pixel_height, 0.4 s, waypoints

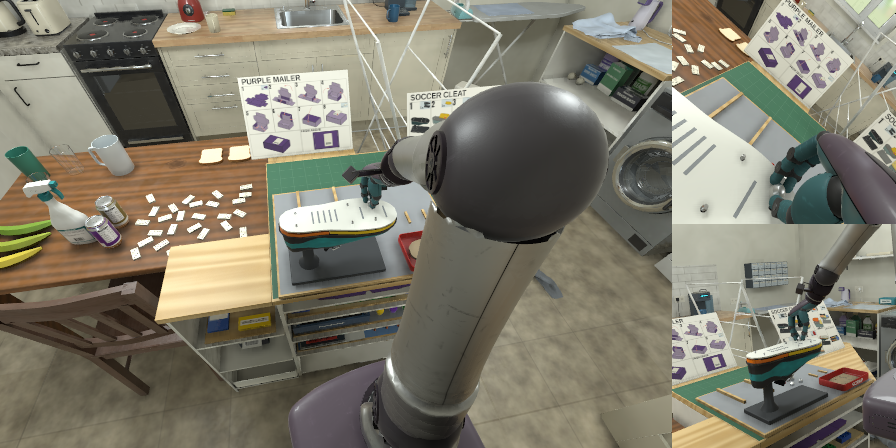R 88 541 545, 0 100 -1, -25 1 97, 9, tips 15 35 124, 25 58 126, 6 59 125, -10 42 56, -22 42 51. Base. Camera 770, 0 76 65, 100 0 0

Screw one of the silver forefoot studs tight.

R370200229500553500491t502513496i497492498m500494498r500500500l501500500 B500500500
